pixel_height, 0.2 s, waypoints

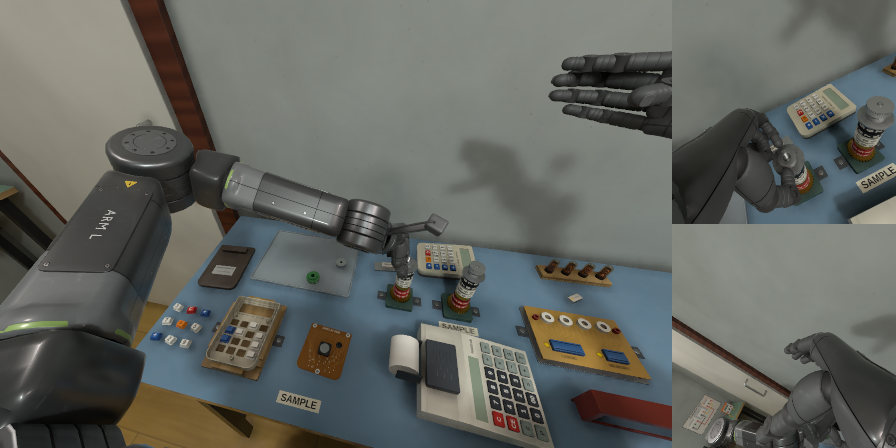R 263 63 283, -99 3 17, 17 1 99, 96, tips 15 -12 123, 21 106 124, 4 106 125, -13 107 122, -28 104 102. L 144 434 365, 34 94 -10, -28 -1 -96, 17, tips 16 -24 106, 17 -69 108, 6 -43 74, -10 -39 65, -21 -39 59. Camera 568, -1 65 76, 100 2 0

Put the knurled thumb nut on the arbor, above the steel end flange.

R602080505500500500500 L404262135500500500499t501499500i500500500m500500501r500499501l500500501
